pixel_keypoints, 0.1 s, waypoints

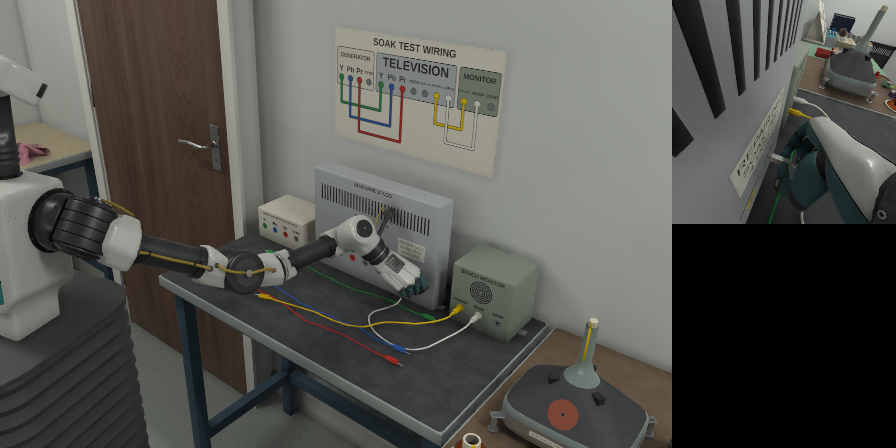R 193 168 1616, 29 66 69, 75 29 -59, 0, tips 17 35 107, 18 56 109, 7 45 62, -10 43 55, -22 42 51. Base. Camera 1703, 0 -90 -44

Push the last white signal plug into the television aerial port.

R562547508574592502579595504t505523484i506477480m500499501r500500500l501500500 B500500500
